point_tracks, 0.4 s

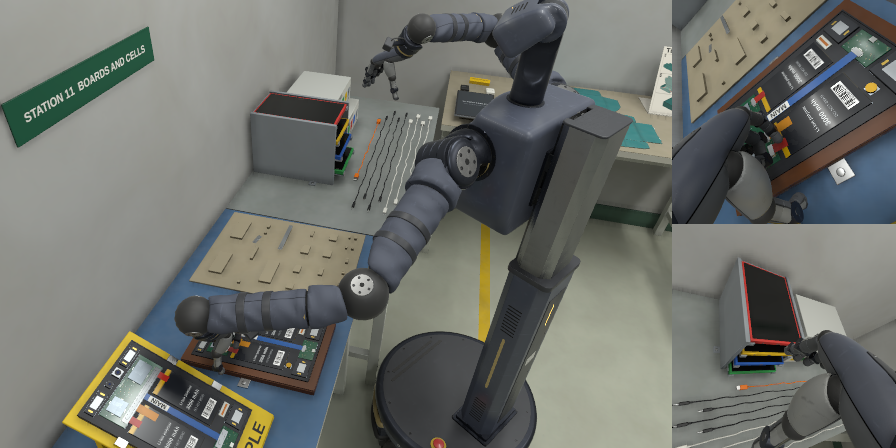R 129 -390 1468, -4 79 61, -67 -47 57, 96, tips 15 -12 123, 21 106 124, 4 106 125, -13 107 122, -28 104 102. L -236 293 1112, -8 87 49, -23 46 -86, 43, tips 16 -7 120, 15 -87 120, 6 -43 74, -10 -40 66, -21 -39 60. Base. Camera 957, 5 -79 -61
0: (383.9, 46.9, 1.395)
1: (394.4, 95.1, 1.435)
2: (365.5, 82.1, 1.501)
3: (0.015, -0.012, 0.123)
4: (0.021, 0.106, 0.124)
5: (0.004, 0.106, 0.125)
6: (-0.013, 0.107, 0.122)
7: (-0.028, 0.104, 0.102)
10: (226.4, 313.8, 1.054)
11: (221.7, 366.7, 1.085)
12: (233.4, 347.0, 1.139)
13: (0.016, -0.007, 0.120)
14: (0.015, -0.087, 0.120)
15: (0.006, -0.043, 0.074)
16: (-0.010, -0.040, 0.066)
17: (-0.021, -0.039, 0.060)
base: (0.000, 0.000, 0.000)

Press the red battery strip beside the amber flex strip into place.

10: (226.5, 312.7, 1.054)
11: (221.7, 365.7, 1.085)
12: (233.6, 346.0, 1.140)
13: (0.015, -0.007, 0.120)
16: (-0.010, -0.040, 0.065)
17: (-0.022, -0.039, 0.060)
